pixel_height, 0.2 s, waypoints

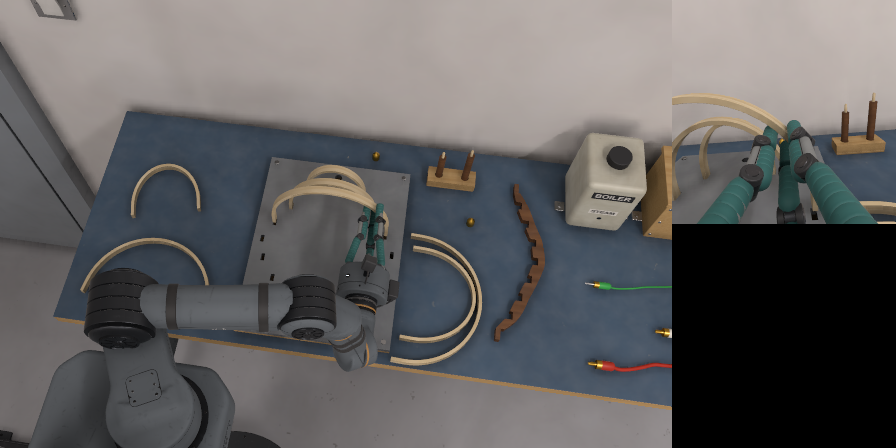R 73 1271 702, 15 -1 99, 78 -61 -12, 14. Base. Camera 1400, 0 88 47, 100 0 0

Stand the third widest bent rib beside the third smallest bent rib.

R372212123499501501486
